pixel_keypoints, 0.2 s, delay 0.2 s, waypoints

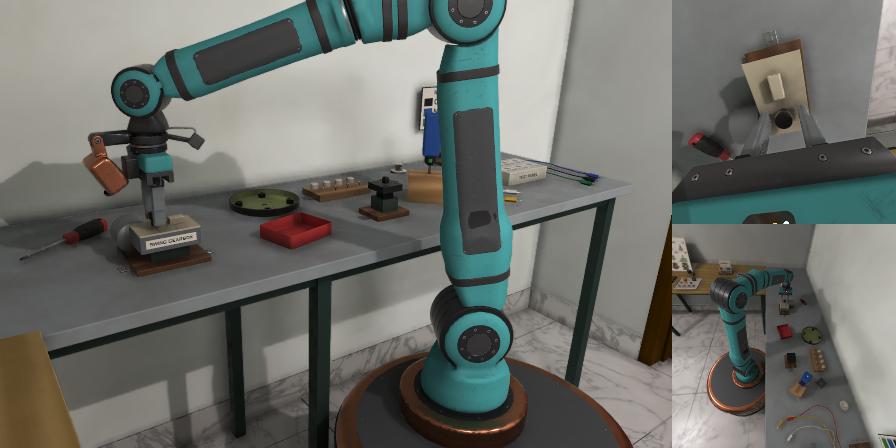R -332 -16 1028, -2 94 34, 56 29 -77, 38. Camera 435, 2 -94 -34

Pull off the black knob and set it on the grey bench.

R313389501317484486321488515
